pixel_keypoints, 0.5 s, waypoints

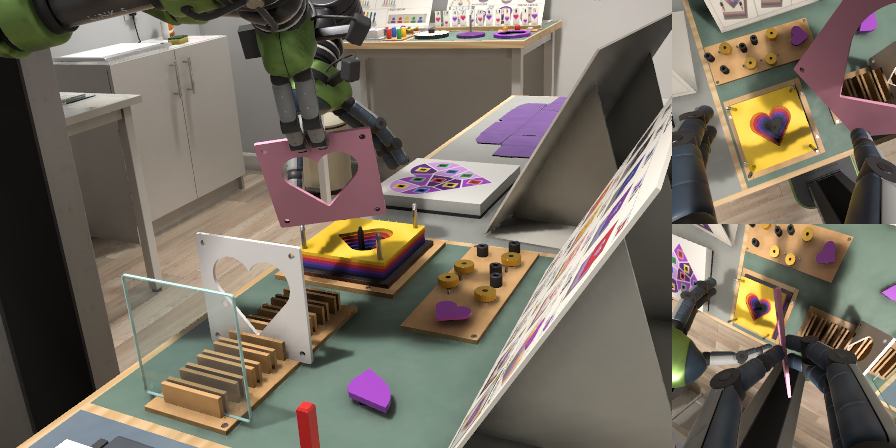R -28 -98 819, 19 78 60, -2 62 -79, 0, tips 0 -7 144, 12 8 146, -12 8 146. L 16 -63 956, 34 94 -2, -80 28 -53, 126, tips 0 83 141, 12 -81 143, -12 -81 143. Base. Camera 414, -8 -93 -36

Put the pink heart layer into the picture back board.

R475209510494330531499346536t500525484i500479489m500478488 L468270522445402496555344434t500500500i500500500m500500500 B500500500
